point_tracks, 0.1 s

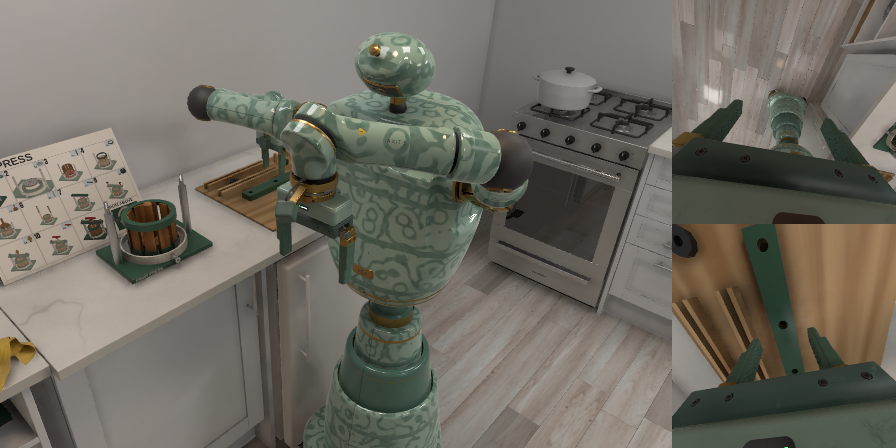R -203 -186 1856, -2 86 51, 74 35 -57, 64. L -34 57 894, -2 85 52, -79 -33 52, 110. Base. Camera 894, 2 -85 -52
0: (271.6, 131.4, 1.796)
1: (264.2, 162.3, 1.880)
2: (281.8, 169.9, 1.833)
10: (313.2, 192.0, 0.831)
11: (282.6, 244.7, 0.927)
12: (346.4, 275.0, 0.860)
base: (0.000, 0.000, 0.000)

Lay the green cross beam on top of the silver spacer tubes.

0: (272.4, 135.1, 1.804)
1: (265.1, 165.4, 1.890)
2: (282.6, 173.3, 1.843)
10: (313.0, 192.5, 0.831)
11: (282.4, 245.3, 0.927)
12: (346.3, 275.6, 0.859)
